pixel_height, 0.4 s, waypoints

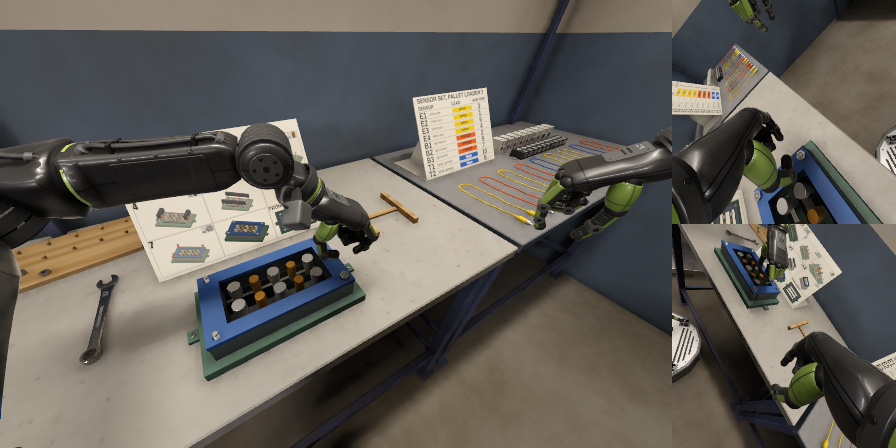R 356 239 293, 0 100 0, -87 0 50, 19, tips 15 23 124, 15 71 126, 7 43 74, -10 40 66, -21 40 60. L 16 313 302, 0 100 0, -95 0 -30, 13, tips 17 -27 106, 17 -67 108, 7 -43 74, -10 -40 66, -21 -39 59. Base. Camera 440, 0 62 78, 100 0 0

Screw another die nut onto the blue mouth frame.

R559226201500500500501t500499500i500500499m500500500r500500500l500500500 L345254128500500500501t499500500i500500500m500500499l500500500 B500500500
